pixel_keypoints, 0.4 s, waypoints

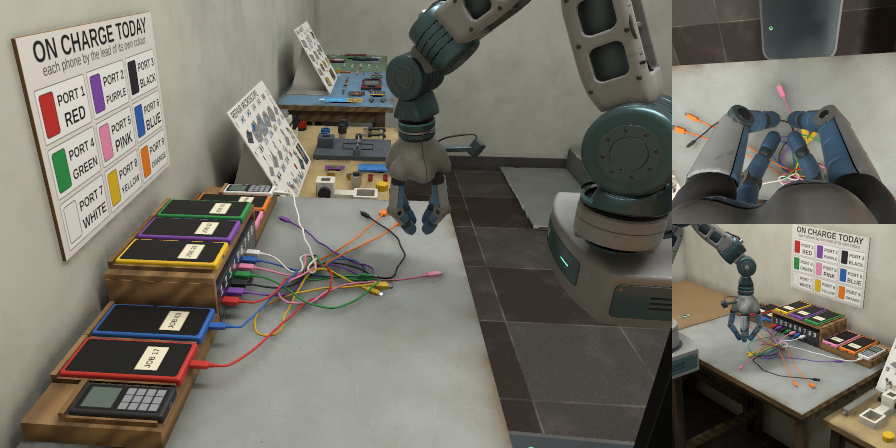R 147 -5 983, 9 87 48, -79 36 -50, 21, tips 0 -20 158, 20 0 157, 0 20 158, -20 0 158. Base. Camera 530, 0 -91 -42

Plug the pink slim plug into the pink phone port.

R606394503613479507604497493t500500500i500500500m500500500r500500500 B500500500
